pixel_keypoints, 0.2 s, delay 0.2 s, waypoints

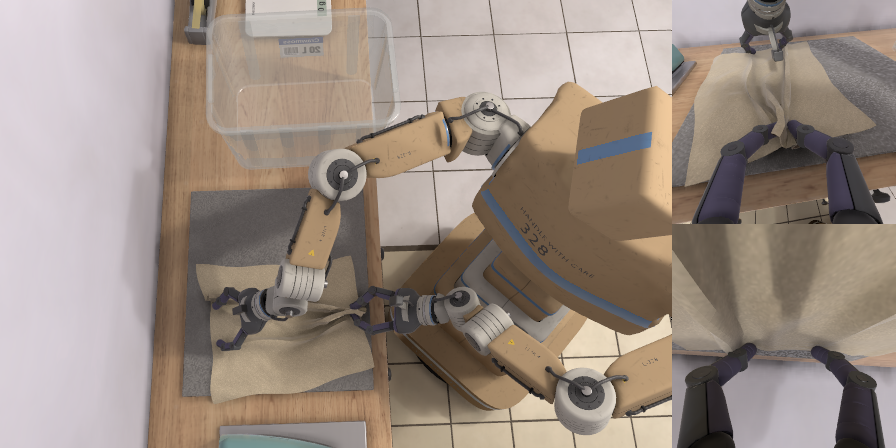R -248 213 1306, -69 34 64, 16 93 -32, 64, tips 0 -40 146, 0 40 146. L 42 186 1298, -88 9 46, 8 -94 33, 0, tips 0 11 145, 0 -6 143. Camera 1328, 0 -32 -95

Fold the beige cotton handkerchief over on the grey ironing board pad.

R418625504383621504386673505t500503500i500497501 L571626499519622500518636500t500488494i500514493
